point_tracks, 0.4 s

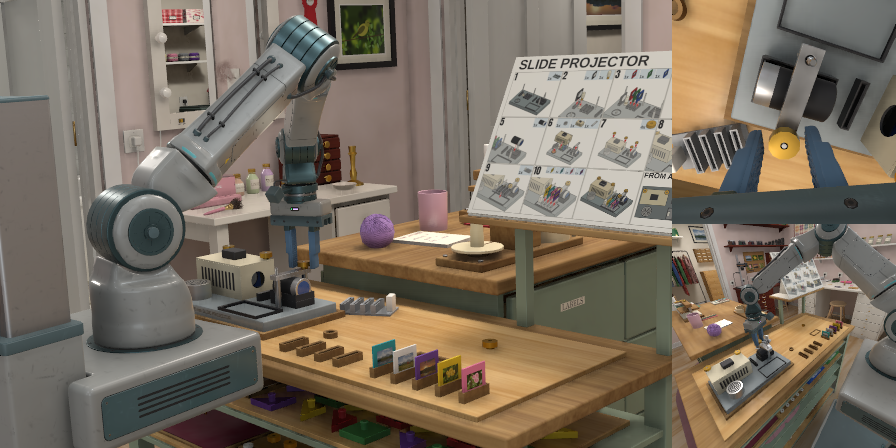R -62 73 1915, 5 98 17, -90 -3 43, 35. Base. Camera 505, -5 -98 -17
0: (299.3, 199.1, 1.895)
1: (315.3, 261.2, 1.903)
2: (290.1, 259.9, 1.927)
base: (0.000, 0.000, 0.000)

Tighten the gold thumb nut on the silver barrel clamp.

0: (298.9, 199.1, 1.895)
1: (303.3, 261.5, 1.905)
2: (301.1, 259.6, 1.924)
